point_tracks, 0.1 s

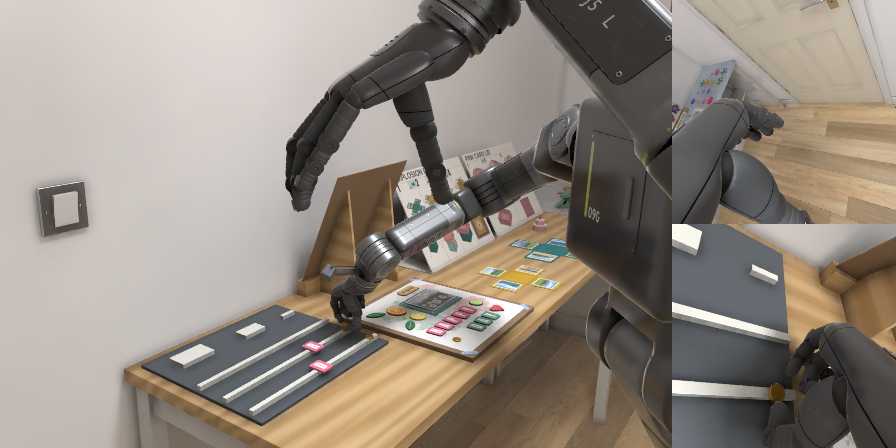R 22 227 1384, 0 96 26, -46 -23 85, 16, tips 17 25 107, 17 69 107, 6 43 74, -10 40 66, -22 39 60. L 31 -28 528, 0 96 27, 100 -1 4, 96, tips 15 12 123, 21 -106 124, 4 -106 125, -13 -107 122, -28 -104 102. Base. Camera 609, 0 -96 -27
0: (345.1, 275.0, 1.352)
1: (348.9, 329.7, 1.368)
2: (341.0, 323.5, 1.399)
3: (0.017, 0.025, 0.107)
4: (0.017, 0.069, 0.107)
5: (0.006, 0.043, 0.074)
6: (-0.010, 0.040, 0.066)
7: (-0.022, 0.039, 0.060)
10: (374.5, 40.9, 0.496)
11: (440.4, 189.6, 0.530)
12: (302.4, 190.6, 0.525)
13: (0.015, 0.012, 0.123)
14: (0.021, -0.106, 0.124)
15: (0.004, -0.106, 0.125)
16: (-0.013, -0.107, 0.122)
17: (-0.028, -0.104, 0.102)
base: (0.000, 0.000, 0.000)

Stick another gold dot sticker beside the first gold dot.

0: (344.8, 276.7, 1.352)
1: (348.0, 330.8, 1.371)
2: (341.5, 325.7, 1.396)
3: (0.018, 0.030, 0.106)
4: (0.018, 0.064, 0.107)
7: (-0.021, 0.039, 0.059)
10: (374.6, 40.9, 0.496)
11: (440.3, 189.6, 0.530)
12: (302.3, 190.5, 0.525)
